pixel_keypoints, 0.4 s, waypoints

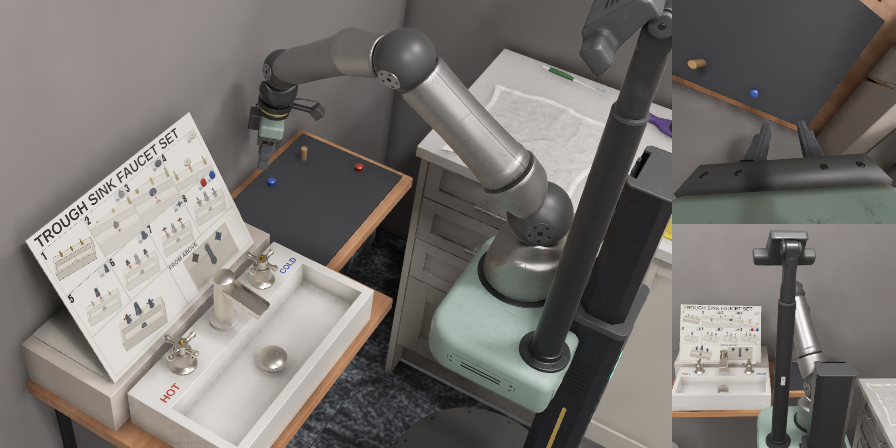R -152 -141 1933, -22 70 68, 1 69 -72, 38. Camera 1382, 7 -72 -69

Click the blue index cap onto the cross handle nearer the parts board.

R446335543436386541434412542
